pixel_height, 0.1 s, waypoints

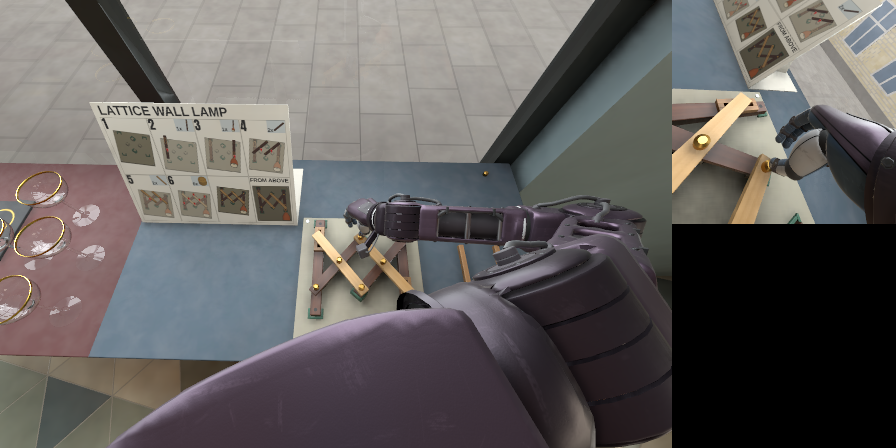R 49 584 288, 0 100 0, -56 0 83, 21, tips 12 23 104, 19 56 105, 6 57 105, -8 34 55, -18 33 50. Base. Head -22 63. Camera 656, 0 89 46, 100 0 0

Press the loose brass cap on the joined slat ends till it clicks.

R356227071499501500502t501498501i500499501m500500500r500500500l500500500 B500499500
